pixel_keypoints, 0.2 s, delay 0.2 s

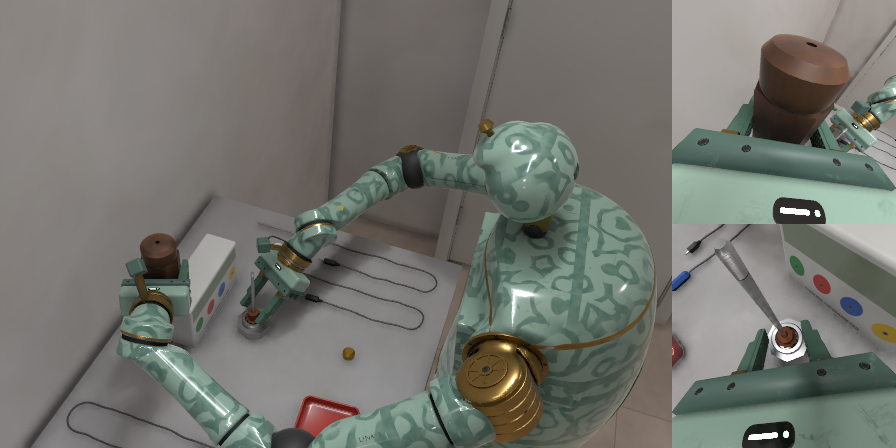R -166 174 1462, -60 78 15, -61 -57 55, 46. L -307 77 1284, -7 -48 88, 100 1 8, 62. Base. Camera 1199, 6 -72 -69

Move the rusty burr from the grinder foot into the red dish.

R451563501425647501407616501 L318621500349563499308563500 B500500500
